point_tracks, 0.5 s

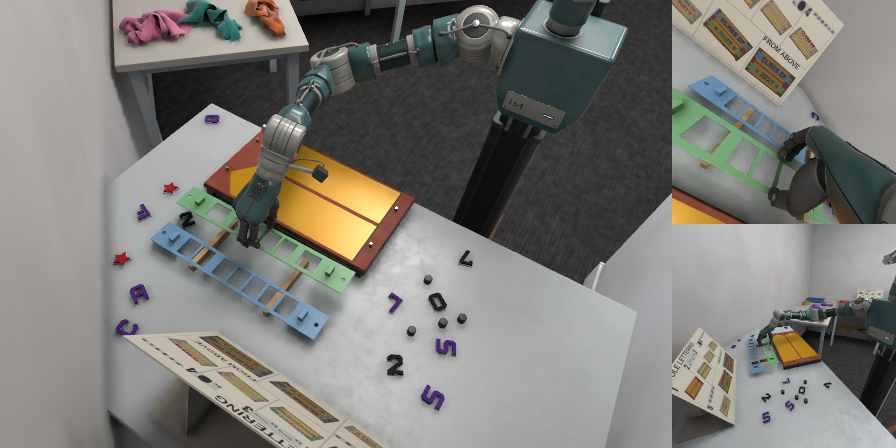R -160 20 1039, -7 61 79, -54 64 -54, 43, tips 14 18 124, 23 74 125, 6 77 125, -10 43 56, -22 41 51. Base. Camera 886, 6 -60 -79
0: (258.0, 196.3, 0.944)
1: (270.1, 223.1, 1.056)
2: (251.9, 242.0, 1.023)
3: (0.014, 0.018, 0.124)
4: (0.023, 0.074, 0.125)
5: (0.006, 0.077, 0.125)
6: (-0.010, 0.043, 0.056)
7: (-0.022, 0.041, 0.051)
base: (0.000, 0.000, 0.000)

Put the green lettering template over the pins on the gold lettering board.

0: (281.4, 164.2, 0.969)
1: (289.0, 195.6, 1.077)
2: (275.9, 209.1, 1.051)
3: (0.016, 0.038, 0.119)
4: (0.023, 0.065, 0.123)
5: (0.006, 0.067, 0.122)
6: (-0.010, 0.042, 0.057)
7: (-0.021, 0.041, 0.051)
